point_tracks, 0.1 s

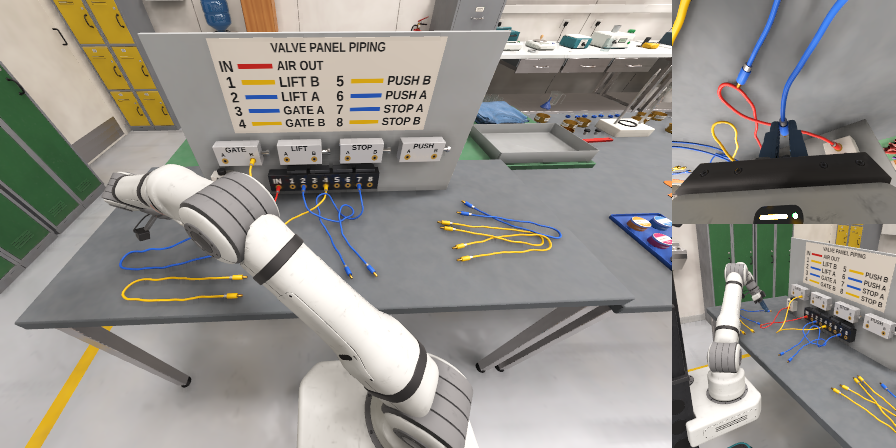R -377 -7 722, 31 28 91, -82 -41 40, 12. Base. Head -3 46. Camera 597, 0 -70 -72
0: (171.8, 207.1, 0.612)
1: (212.1, 222.8, 0.715)
2: (205.5, 218.4, 0.728)
base: (0.000, 0.000, 0.000)
head: (-0.060, 0.800)

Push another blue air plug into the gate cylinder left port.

0: (175.0, 201.1, 0.602)
1: (211.0, 215.2, 0.714)
2: (205.6, 213.5, 0.719)
